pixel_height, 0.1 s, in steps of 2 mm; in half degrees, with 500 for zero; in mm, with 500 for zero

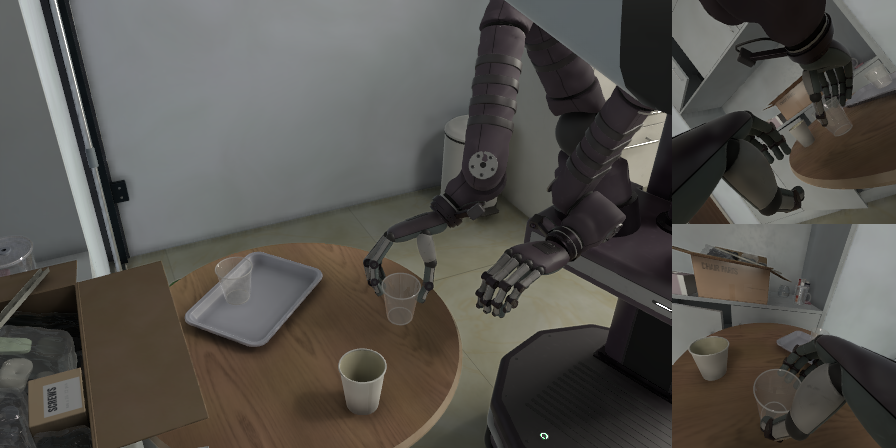R 94 737 913, -20 87 -45, -98 -17 9, 57, tips 16 4 140, 21 77 141, 4 74 141, -13 71 136, -27 73 121. L 255 750 882, -53 77 -36, 64 64 43, 47, tips 15 -11 140, 21 -73 141, 4 -73 141, -13 -74 135, -27 -76 121. Camera 1528, -1 55 84, 100 2 0

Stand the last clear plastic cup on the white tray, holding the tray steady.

R379282397500509500496t500501500i500499500m500497499r500500500l500500500 L468298388500505500496t500498500i501502500m500502500r500502500l500502500
